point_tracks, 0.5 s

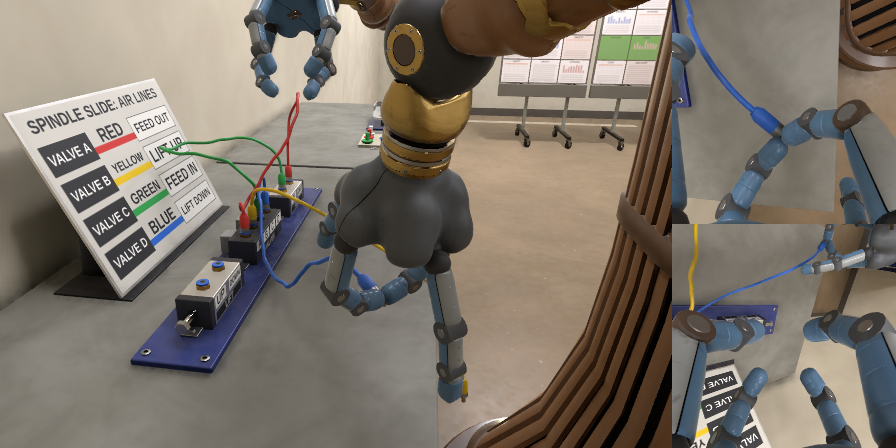R -66 -216 753, -4 95 -31, -65 -26 -71, 60, tips 0 -40 179, 40 0 179, 0 40 179, -40 0 179. L 47 84 553, -10 77 63, 85 -26 45, 0, tips 0 10 163, 115 0 177, 0 -9 161, -115 0 178. Base. Camera 414, 0 -93 -38
0: (294.9, 7.5, 0.790)
1: (309.0, 87.3, 0.781)
2: (269.5, 61.6, 0.724)
3: (0.000, -0.040, 0.179)
4: (0.040, 0.000, 0.179)
5: (0.000, 0.040, 0.179)
6: (-0.040, 0.000, 0.179)
10: (399.6, 214.3, 0.477)
11: (386.9, 298.5, 0.558)
12: (371.7, 304.6, 0.549)
13: (0.000, 0.010, 0.163)
14: (0.115, 0.000, 0.177)
15: (0.000, -0.009, 0.161)
16: (-0.115, 0.000, 0.178)
base: (0.000, 0.000, 0.000)

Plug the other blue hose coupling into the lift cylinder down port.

0: (277.2, 1.8, 0.691)
1: (292.9, 93.4, 0.683)
2: (245.6, 64.0, 0.625)
10: (327.3, 207.2, 0.432)
11: (323.1, 272.7, 0.533)
12: (304.4, 276.6, 0.528)
13: (0.000, -0.010, 0.144)
15: (0.000, 0.018, 0.134)
16: (-0.115, 0.000, 0.177)
